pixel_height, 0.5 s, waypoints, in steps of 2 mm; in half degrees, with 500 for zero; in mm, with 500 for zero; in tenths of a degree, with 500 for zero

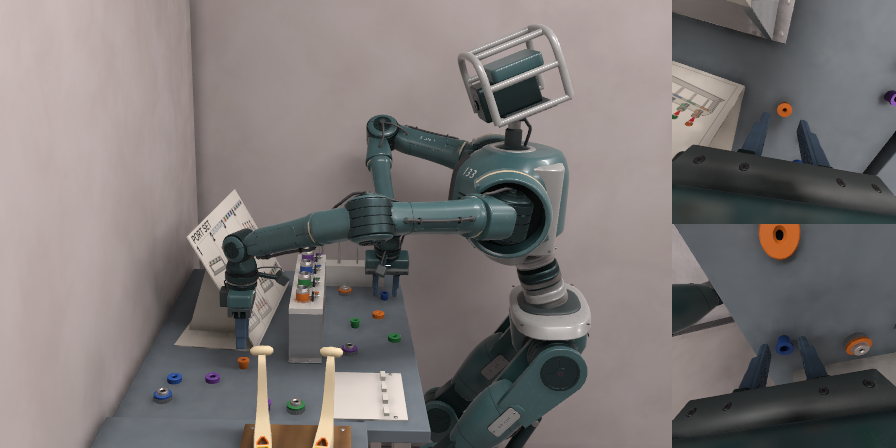R 144 739 1801, 1 95 31, -100 1 1, 39. L -186 695 1419, -1 100 1, 0 1 -100, 39. Base. Camera 1525, 1 29 96, 100 -2 0

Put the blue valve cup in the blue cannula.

R384290393500500500475 L242337415 B500500500
